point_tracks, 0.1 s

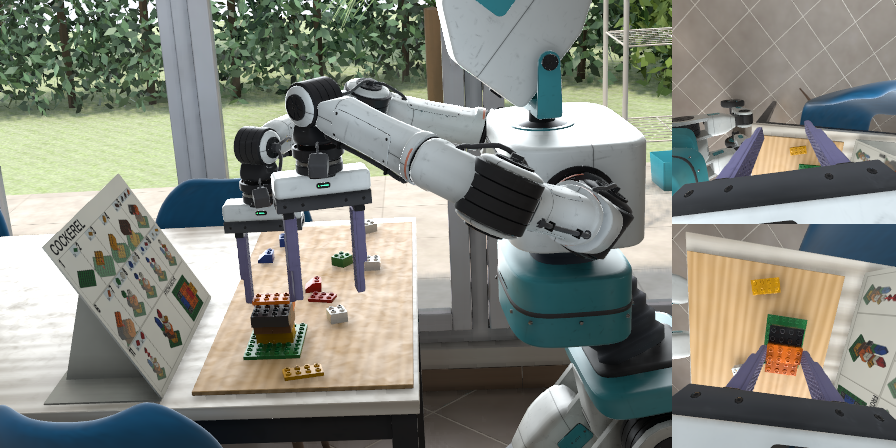R -110 119 1734, 7 95 30, -100 5 9, 63. L -10 86 1420, 7 95 31, -98 12 -14, 76. Base. Camera 733, -7 -95 -30
0: (264.0, 225.8, 1.697)
1: (294.6, 291.9, 1.730)
2: (246.4, 293.9, 1.737)
10: (321.4, 202.2, 1.383)
11: (294.0, 289.0, 1.413)
12: (361.6, 280.2, 1.427)
base: (0.000, 0.000, 0.000)

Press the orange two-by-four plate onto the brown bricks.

0: (264.4, 227.1, 1.698)
1: (292.1, 293.3, 1.731)
2: (249.7, 295.0, 1.737)
10: (321.3, 202.2, 1.383)
11: (294.0, 289.0, 1.413)
12: (361.5, 280.2, 1.427)
